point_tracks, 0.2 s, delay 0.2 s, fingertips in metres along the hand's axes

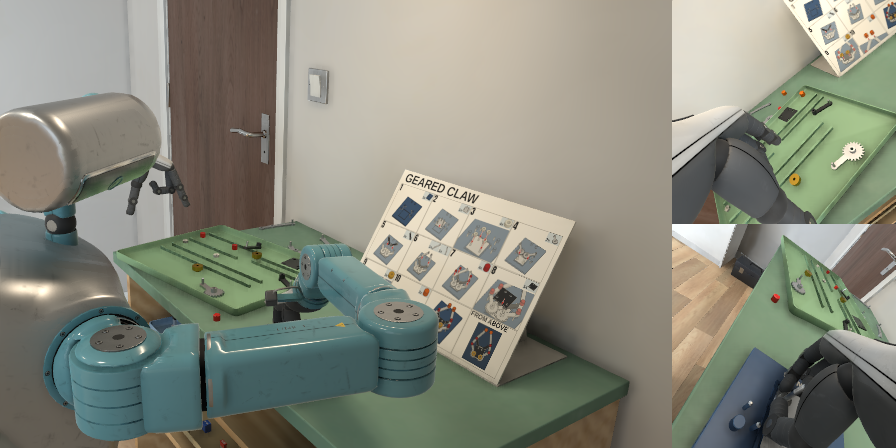R -90 220 1165, -12 96 27, -36 -29 89, 3, tips 18 33 107, 19 57 108, 6 45 65. L -365 -38 1375, 5 98 19, -83 15 -53, 71, tips 15 12 123, 16 -105 124, 6 -43 75. Base. Camera 574, 5 -95 -30
0: (290.5, 284.7, 1.133)
1: (285.4, 351.8, 1.155)
2: (281.6, 345.8, 1.175)
3 thumb: (0.018, 0.033, 0.107)
4 index: (0.019, 0.057, 0.108)
5 middle: (0.006, 0.045, 0.065)
10: (151.8, 146.0, 1.352)
11: (136.0, 207.4, 1.350)
12: (179.2, 201.5, 1.399)
13 thumb: (0.015, 0.012, 0.123)
14 index: (0.016, -0.105, 0.124)
15 middle: (0.006, -0.043, 0.075)
base: (0.000, 0.000, 0.000)

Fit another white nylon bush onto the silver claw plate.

0: (291.4, 266.7, 1.122)
1: (286.6, 335.0, 1.144)
2: (282.3, 328.4, 1.167)
3 thumb: (0.018, 0.031, 0.107)
4 index: (0.019, 0.060, 0.108)
5 middle: (0.006, 0.044, 0.065)
10: (164.5, 147.9, 1.386)
11: (156.0, 207.1, 1.389)
12: (182.3, 202.4, 1.434)
13 thumb: (0.015, -0.007, 0.120)
14 index: (0.016, -0.085, 0.117)
15 middle: (0.006, -0.043, 0.074)
